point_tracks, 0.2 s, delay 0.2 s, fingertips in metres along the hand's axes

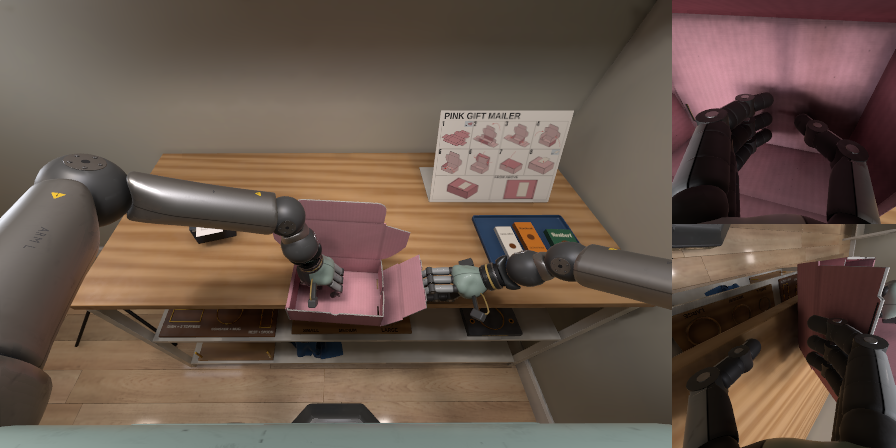R 228 176 712, -77 35 53, -64 -52 -57, 50, tips 0 -35 145, 23 33 146, 0 33 147, -23 32 147. L -28 169 756, 20 55 81, -98 4 21, 23, tips 0 21 145, 23 -20 146, 0 -20 147, -23 -20 147. Base. Camera 719, 0 -63 -78
0: (471.5, 280.2, 0.647)
1: (429.5, 296.5, 0.732)
2: (417.1, 286.2, 0.691)
3 thumb: (0.000, -0.035, 0.145)
4 index: (0.023, 0.033, 0.146)
5 middle: (0.000, 0.033, 0.147)
6 ring: (-0.023, 0.032, 0.147)
10: (313.4, 266.3, 0.659)
11: (317.3, 284.8, 0.761)
12: (332.6, 284.9, 0.752)
13 thumb: (0.000, 0.021, 0.145)
14 index: (0.023, -0.020, 0.146)
15 middle: (0.000, -0.020, 0.147)
16 ring: (-0.023, -0.020, 0.147)
base: (0.000, 0.000, 0.000)

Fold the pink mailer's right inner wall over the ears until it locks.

0: (436.4, 272.4, 0.633)
1: (395.7, 289.0, 0.714)
2: (382.4, 277.7, 0.672)
3 thumb: (0.000, -0.034, 0.145)
5 middle: (0.000, 0.033, 0.146)
10: (313.1, 268.6, 0.666)
11: (315.7, 286.7, 0.769)
12: (334.4, 286.8, 0.757)
13 thumb: (0.000, 0.031, 0.148)
14 index: (0.023, -0.020, 0.147)
